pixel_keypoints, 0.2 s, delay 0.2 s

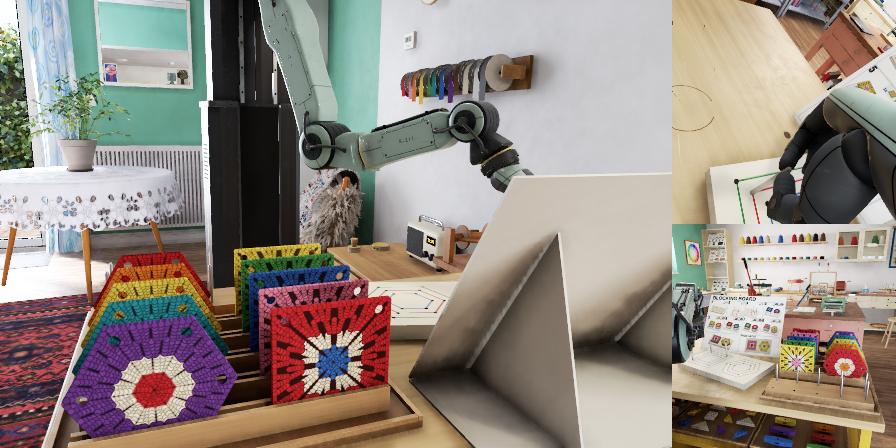R 344 61 826, -2 98 20, 80 14 -59, 0, tips 22 44 129, 25 66 131, 8 52 85, -13 49 76. Camera 304, 2 -98 -20

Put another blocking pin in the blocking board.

R702456508t500502499i500498499m500500501r500500500
